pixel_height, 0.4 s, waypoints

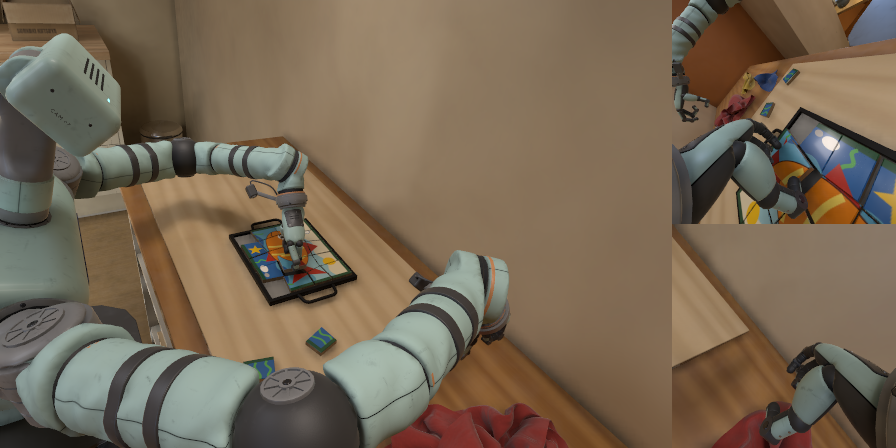R 266 503 466, 0 100 1, 81 0 58, 29, tips 13 11 91, 13 68 91, 5 37 62. L -40 581 742, 0 100 -1, -35 1 94, 28, tips 13 -12 91, 13 -68 91, 6 -38 53. Base. Camera 627, 5 54 84, 100 -10 0

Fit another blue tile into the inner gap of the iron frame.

R475345125t500500500i500500500m500500500 L290260046500500500485t500493499i501507498m500500500 B500500500
